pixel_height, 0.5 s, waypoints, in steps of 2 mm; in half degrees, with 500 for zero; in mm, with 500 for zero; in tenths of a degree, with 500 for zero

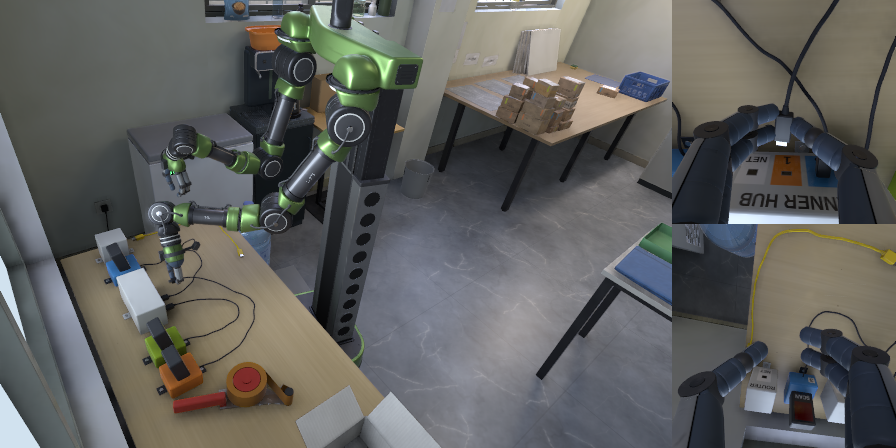R -460 884 1277, 0 100 0, 83 0 -56, 31, tips 0 -24 145, 12 23 146, -12 23 146. L -394 1045 999, -2 100 6, 53 6 -85, 10, tips 0 14 144, 12 -13 147, -12 -14 146. Base. Camera 1906, 8 60 79, 99 -13 0

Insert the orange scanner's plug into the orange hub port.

R176188511499501500501t500500500i500500500m500501501 L165283426500488499490t500473485i500524488m500523488 B500500500
